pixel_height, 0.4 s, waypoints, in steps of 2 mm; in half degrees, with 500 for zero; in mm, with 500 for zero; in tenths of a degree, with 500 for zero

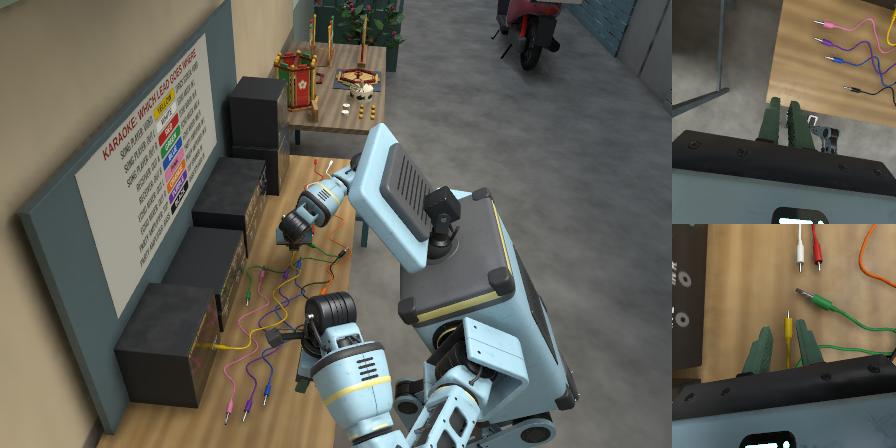R -93 1103 1349, -5 79 61, 100 0 8, 30. L -30 876 639, -23 97 2, 9 0 100, 12. Base. Camera 1934, 2 60 80, 100 -4 0

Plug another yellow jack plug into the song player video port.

R293248397499500499500 L301381529 B500500500
